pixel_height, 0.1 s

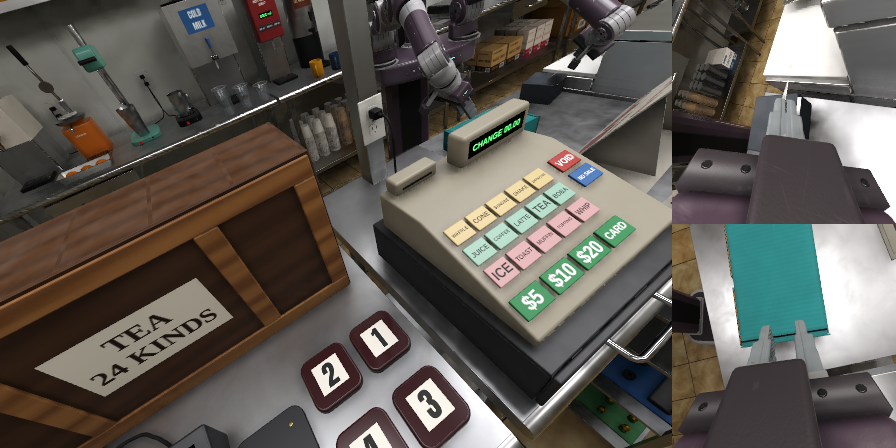R 316 412 861, 52 81 27, 44 1 -90, 26. L 780 412 1123, 25 54 80, 51 64 -58, 0. Base. Camera 579, -15 66 73, 97 22 0

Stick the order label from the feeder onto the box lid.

R466110167 L580050172500500500501
